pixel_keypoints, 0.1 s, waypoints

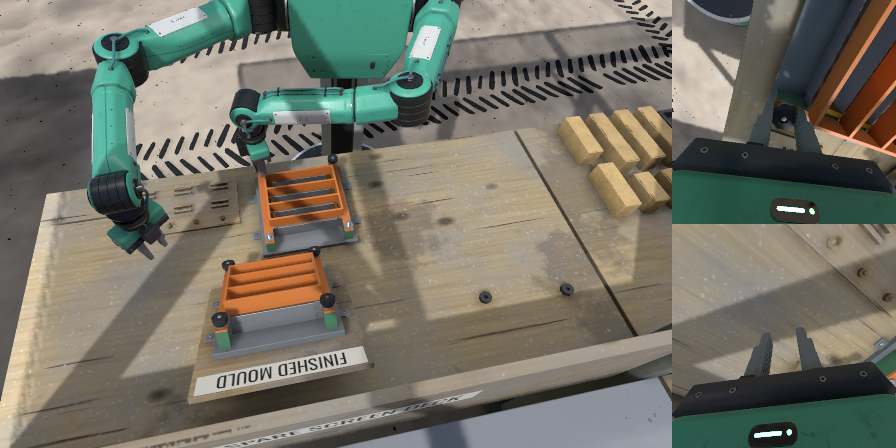R -416 55 949, -1 54 84, 56 -70 45, 31. L -207 -154 1133, 0 54 84, 39 78 -50, 27. Base. Camera 953, 1 -54 -84

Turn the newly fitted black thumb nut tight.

R300492500311546500328522500 L417368499423419505425411494 B500500500
